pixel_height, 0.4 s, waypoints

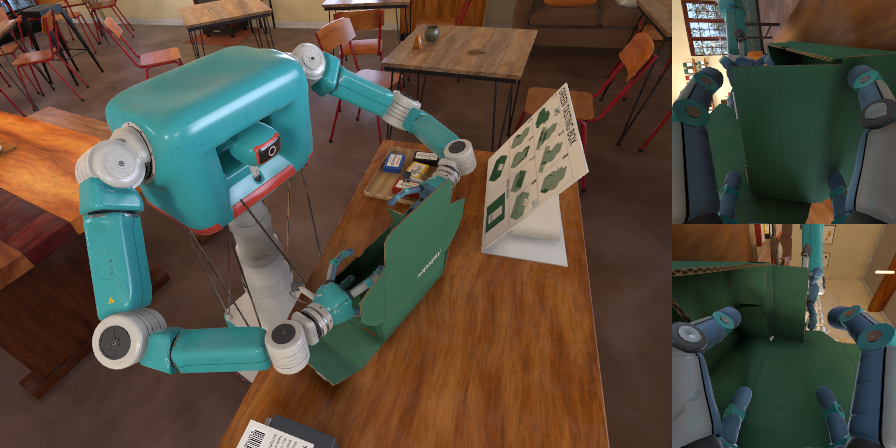R 8 603 505, 65 7 75, 56 -72 -42, 93, tips 0 -53 123, 54 0 123, 0 53 124, -53 0 123. L 131 605 660, -63 31 -71, -39 67 63, 126, tips 0 71 123, 69 0 124, 0 -69 123, -70 0 123. Base. Camera 719, -6 67 74, 100 8 0

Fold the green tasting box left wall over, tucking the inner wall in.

R363278106502500501505t500496499i500500500m500500500r493500499 L413223108497499501487t500495501i495500500m500508500r508500501 B499500500
